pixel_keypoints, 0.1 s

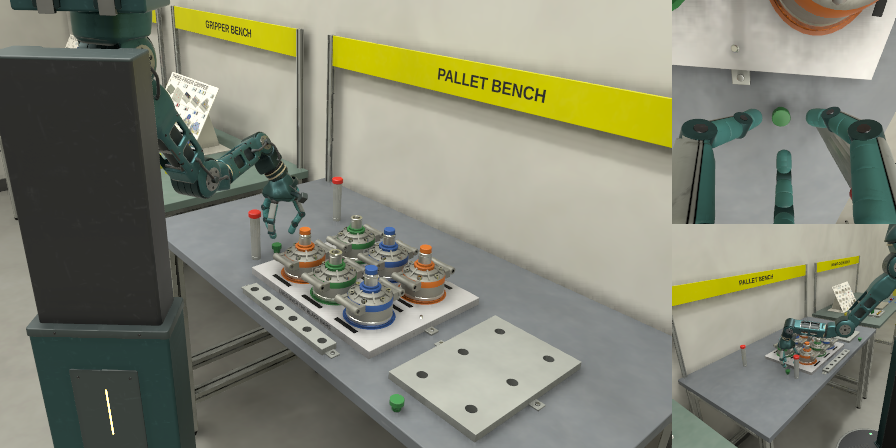R -159 14 1677, -9 93 37, -97 1 -26, 55, tips 0 -36 152, 31 18 152, -31 18 152. Base. Camera 764, 2 -91 -41

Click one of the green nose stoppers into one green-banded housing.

R443451508455511508425512507t500500500i500500500m499501500 B500500500
